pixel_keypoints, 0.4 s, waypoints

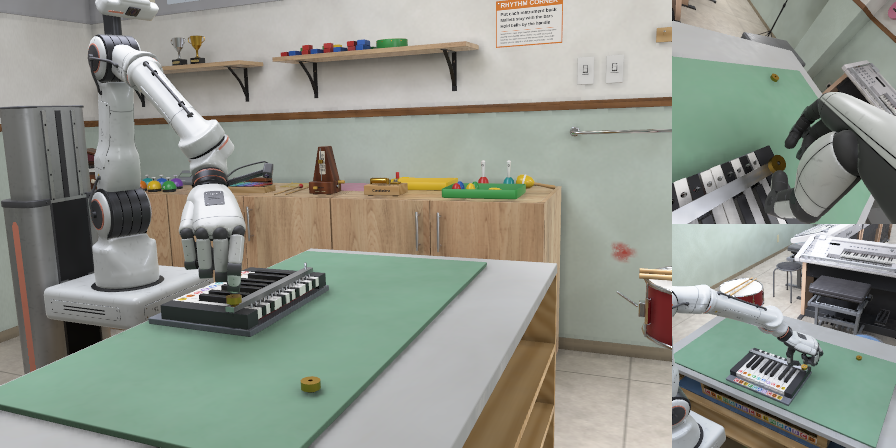R -181 119 1145, 6 99 13, 21 11 -97, 23, tips 23 35 155, 24 97 156, 9 62 105, -14 57 94, -30 56 84. Base. Camera 387, -4 -98 -17

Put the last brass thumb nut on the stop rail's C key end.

R393488489398587487399594491t500500500i500501500m500500500r500500500l500500500 B500500500
